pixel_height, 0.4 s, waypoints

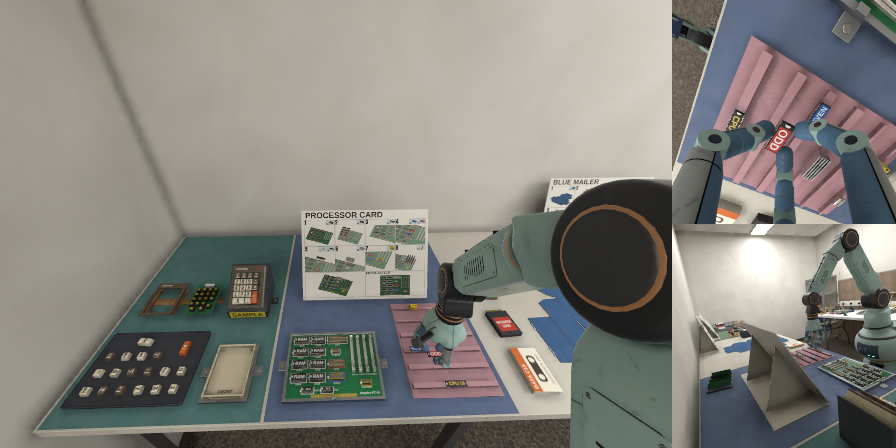R 249 624 341, 0 100 -1, -3 1 100, 22, tips 0 -19 147, 16 10 146, -16 10 146. Base. Camera 690, 0 56 83, 100 0 0

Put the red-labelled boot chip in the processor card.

R375350067500500501497t500502499i499499500m501499499 B500500500
